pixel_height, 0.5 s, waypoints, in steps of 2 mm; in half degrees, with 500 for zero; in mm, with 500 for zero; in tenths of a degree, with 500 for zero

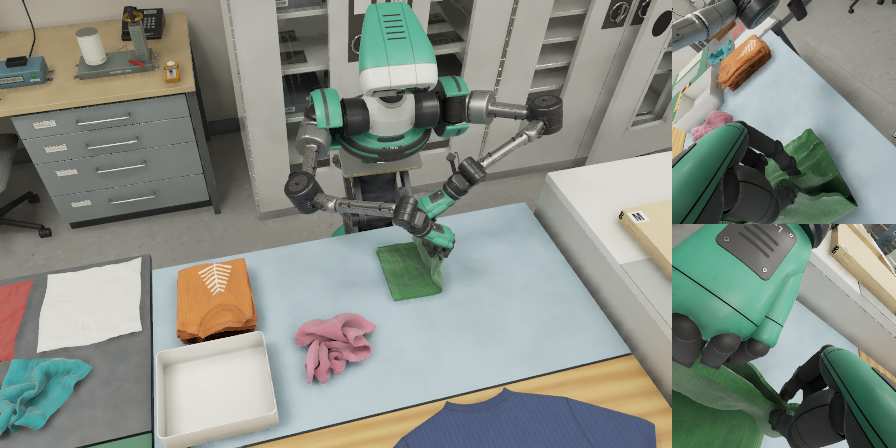R 269 1148 1013, 1 100 0, 99 -1 16, 0, tips 16 38 123, 16 56 124, 6 45 63, -10 43 56, -22 42 51. L 253 1151 1130, -1 100 0, 98 2 22, 0, tips 14 -41 123, 26 -53 124, 6 -45 62, -10 -43 56, -22 -42 51. Base. Camera 2077, 0 71 70, 100 1 0

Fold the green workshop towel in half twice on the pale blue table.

R448252460500500500500t502518493i503483492m500500500r500500500l500500500 L437223459500500500501t503483493i494516492m500500501r500500500l500500500 B500500500
